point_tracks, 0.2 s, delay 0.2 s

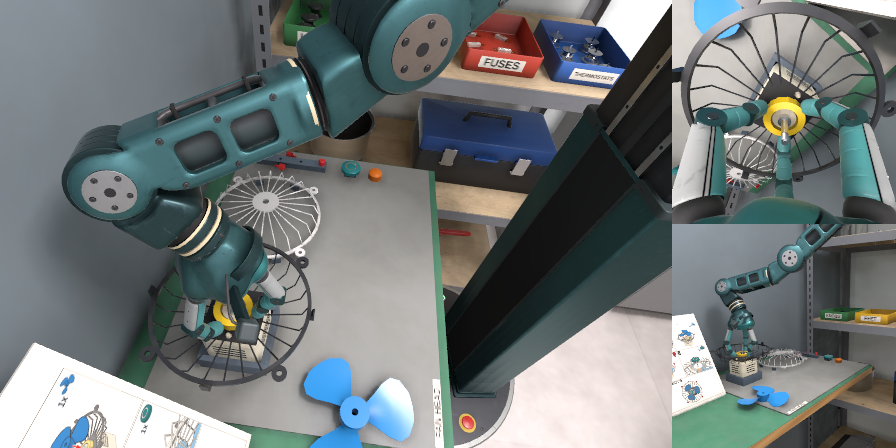R -135 109 498, -9 63 78, -99 -11 -3, 46, tips 0 -31 152, 27 16 152, -28 16 152. Base. Camera 578, 8 -63 -77
0: (219.2, 255.1, 0.405)
1: (257.7, 308.7, 0.499)
2: (207.4, 303.7, 0.497)
3: (0.000, -0.031, 0.152)
4: (0.027, 0.016, 0.152)
5: (-0.028, 0.016, 0.152)
base: (0.000, 0.000, 0.000)

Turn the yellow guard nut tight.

0: (217.6, 255.9, 0.405)
1: (240.5, 322.6, 0.485)
2: (224.3, 291.6, 0.511)
3: (0.000, -0.021, 0.149)
4: (0.014, 0.008, 0.148)
5: (-0.015, 0.009, 0.148)
